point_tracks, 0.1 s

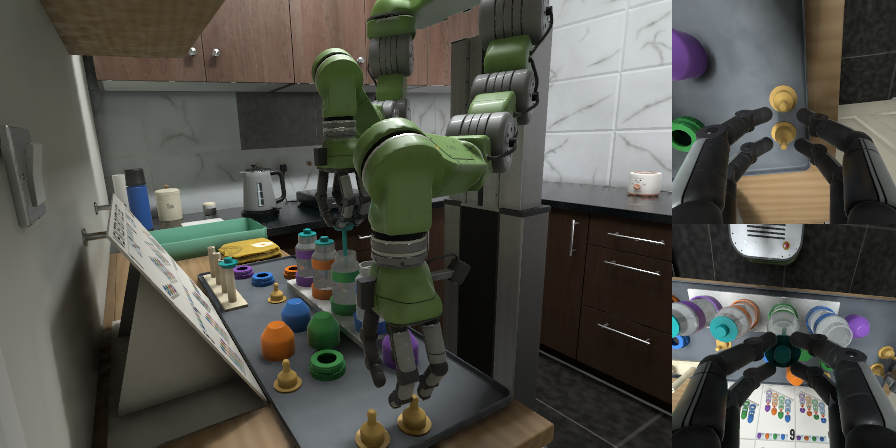R 15 -9 731, 5 97 22, 57 15 -81, 12, tips 19 -14 145, 18 14 146, -18 14 145, -18 -17 146. L 76 184 459, 5 97 22, 35 19 -92, 24, tips 19 20 147, 18 -20 147, -18 -19 146, -18 20 146. Base. Camera 354, -5 -97 -22
0: (339.7, 153.1, 0.705)
1: (337.9, 217.1, 0.745)
2: (348.0, 219.6, 0.718)
3: (0.019, -0.014, 0.145)
4: (0.018, 0.014, 0.146)
5: (-0.018, 0.014, 0.145)
6: (-0.018, -0.017, 0.146)
10: (398.5, 284.0, 0.432)
11: (409.8, 391.2, 0.439)
12: (391.0, 370.3, 0.479)
13: (0.019, 0.020, 0.147)
14: (0.018, -0.020, 0.147)
15: (-0.018, -0.019, 0.146)
16: (-0.018, 0.020, 0.146)
base: (0.000, 0.000, 0.000)

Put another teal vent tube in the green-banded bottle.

0: (340.8, 171.3, 0.712)
1: (340.8, 234.2, 0.747)
2: (347.0, 236.1, 0.731)
3: (0.018, -0.011, 0.144)
4: (0.018, 0.006, 0.142)
5: (-0.018, 0.006, 0.142)
6: (-0.018, -0.007, 0.142)
10: (398.3, 284.0, 0.432)
11: (409.6, 391.2, 0.439)
12: (390.8, 370.2, 0.479)
15: (-0.018, -0.020, 0.146)
16: (-0.018, 0.020, 0.147)
